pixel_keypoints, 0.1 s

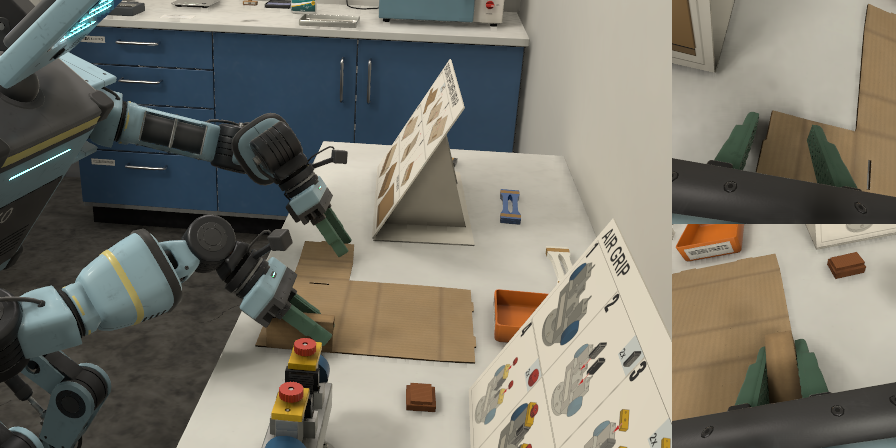R -19 154 1215, 79 60 11, -11 32 -94, 24. L 11 35 1508, 56 81 17, -11 28 -95, 52. Base. Camera 640, 2 -92 -39

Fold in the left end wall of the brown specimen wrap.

R420592501488658497485673504 L468453500 B500500500
